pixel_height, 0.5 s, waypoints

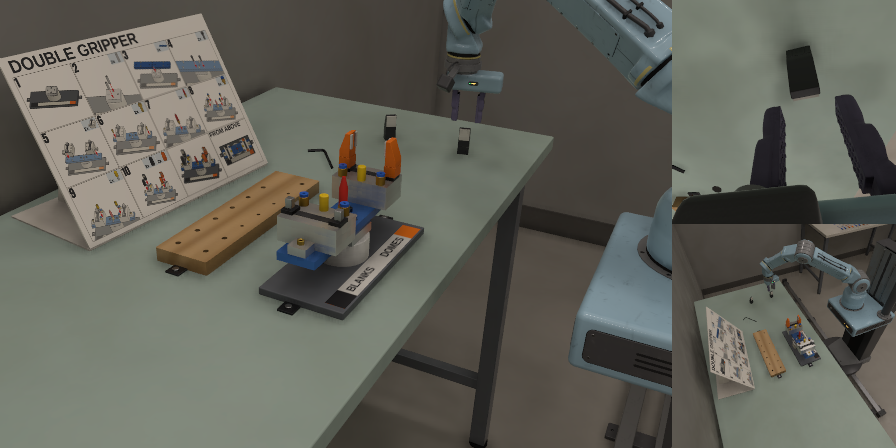R 248 467 1403, 0 100 0, 97 0 -26, 34. Base. Camera 549, 1 45 89, 100 -2 0

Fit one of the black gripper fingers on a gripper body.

R458128050500498500500 B500500500
